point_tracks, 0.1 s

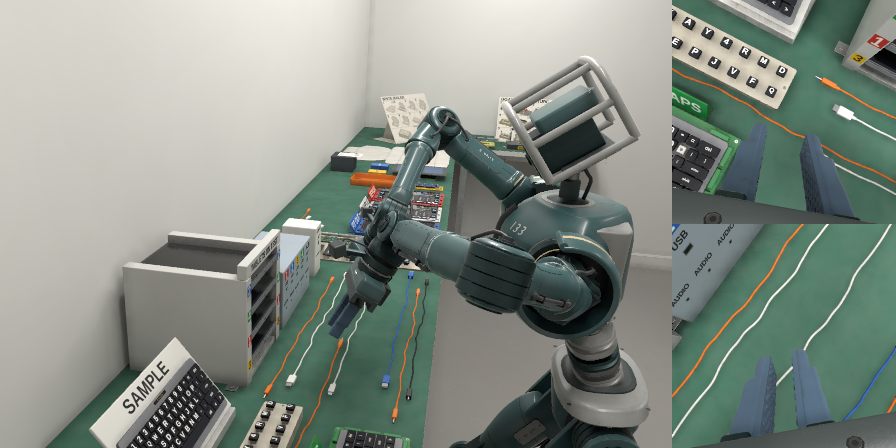R 52 124 1472, -31 68 66, 82 -16 55, 15. L 0 184 1140, -53 82 24, -6 -31 95, 28. Base. Camera 1544, 4 -95 -31
0: (375.4, 242.1, 1.392)
1: (351.3, 277.6, 1.462)
2: (363.2, 274.6, 1.481)
10: (370.9, 271.7, 1.112)
11: (334.1, 318.4, 1.163)
12: (335.8, 330.9, 1.118)
base: (0.000, 0.000, 0.000)

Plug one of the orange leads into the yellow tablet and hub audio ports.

0: (366.9, 251.6, 1.376)
1: (345.8, 285.9, 1.453)
2: (359.1, 283.6, 1.468)
10: (364.0, 279.4, 1.099)
11: (326.6, 328.5, 1.142)
12: (329.4, 339.3, 1.104)
